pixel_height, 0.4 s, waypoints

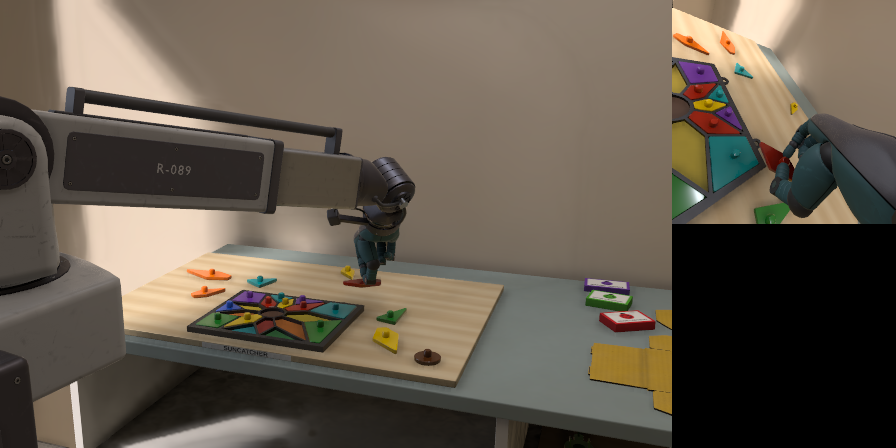R 54 422 1257, 1 100 1, -13 -1 99, 0, tips 18 36 104, 19 59 104, 7 33 76, -8 30 69, -17 31 61. Base. Camera 489, 0 24 97, 100 0 0

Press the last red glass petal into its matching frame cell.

R328288065500435501501t500501499i500497499m500500500r500500500l501500501 B500500500
